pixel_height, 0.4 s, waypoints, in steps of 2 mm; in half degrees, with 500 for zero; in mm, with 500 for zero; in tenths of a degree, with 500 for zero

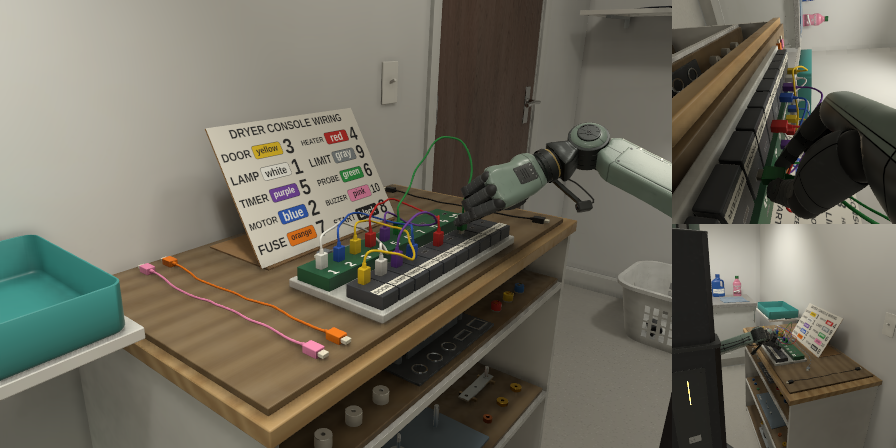R 250 331 1015, -65 63 42, -64 -16 -75, 3, tips 19 39 148, 21 69 150, 8 54 75, -13 52 67. Base. Camera 1267, 0 32 95, 100 0 0

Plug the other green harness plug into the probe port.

R464222464496503501497t509534486i506470486m500500500r500500500
